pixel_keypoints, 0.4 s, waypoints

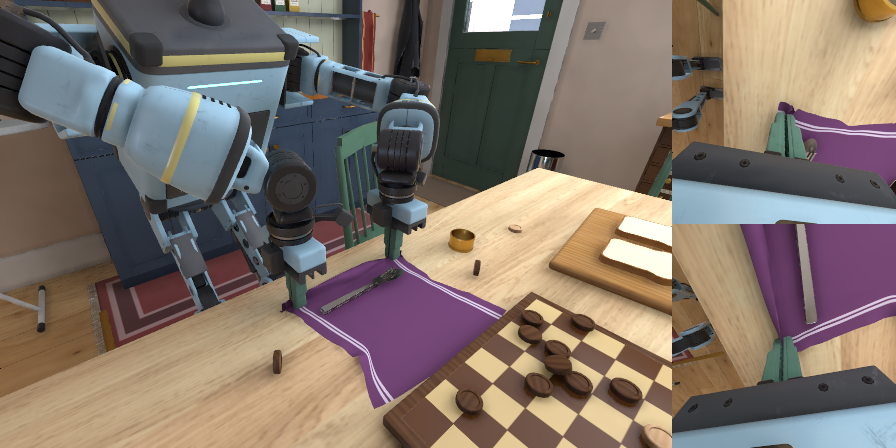R -63 123 556, 2 88 48, 60 38 -71, 2. L 113 56 676, 2 87 48, 59 38 -71, 2. Base. Camera 388, -1 -88 -48

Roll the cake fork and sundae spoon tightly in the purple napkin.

R439494555443579552450591548 L543442548545526541536518546 B500500500
